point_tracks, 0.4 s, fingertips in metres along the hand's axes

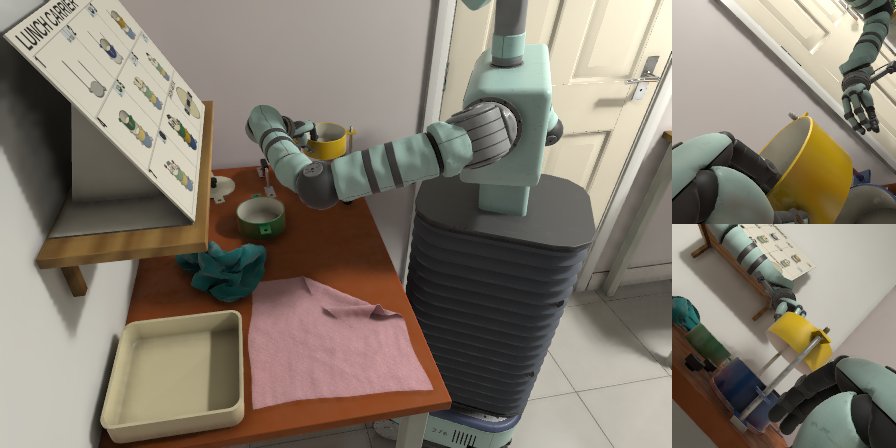R 163 -174 1436, -70 68 25, -66 -47 -58, 22, tips 13 22 105, 18 56 106, 4 56 105. L -64 -205 1279, 24 55 80, -53 77 -36, 0, tips 13 -32 104, 17 -44 105, 4 -44 105. Base. Camera 753, 1 -80 -59
0: (418.2, 137.0, 1.406)
1: (393.0, 169.3, 1.448)
2: (384.7, 161.8, 1.424)
3 thumb: (0.013, 0.022, 0.105)
4 index: (0.018, 0.056, 0.106)
5 middle: (0.004, 0.056, 0.105)
10: (297.5, 114.3, 1.183)
11: (309.1, 149.4, 1.275)
12: (313.2, 144.1, 1.283)
13 thumb: (0.013, -0.032, 0.104)
14 index: (0.017, -0.044, 0.105)
15 middle: (0.004, -0.044, 0.105)
base: (0.000, 0.000, 0.000)

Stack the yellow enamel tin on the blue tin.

0: (418.1, 137.0, 1.406)
1: (392.9, 169.2, 1.448)
2: (384.7, 161.8, 1.424)
3 thumb: (0.012, 0.022, 0.105)
4 index: (0.017, 0.056, 0.105)
10: (298.1, 132.7, 1.212)
11: (309.4, 165.7, 1.304)
12: (313.3, 160.5, 1.311)
13 thumb: (0.014, -0.046, 0.099)
14 index: (0.017, -0.036, 0.101)
15 middle: (0.004, -0.037, 0.101)
base: (0.000, 0.000, -0.001)
